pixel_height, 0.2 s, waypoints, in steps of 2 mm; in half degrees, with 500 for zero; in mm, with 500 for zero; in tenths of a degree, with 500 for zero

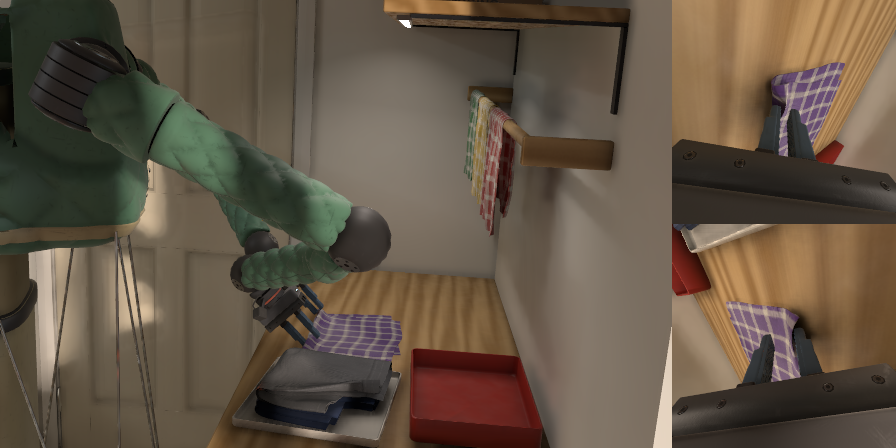R -30 701 1756, 70 71 -6, -71 71 6, 26. L -20 694 1953, 70 71 -6, 71 -71 -6, 10. Base. Camera 1529, 1 23 97, 100 -5 0

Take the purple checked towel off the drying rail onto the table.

R303332419500500500500 L310302422500500500516 B500500500
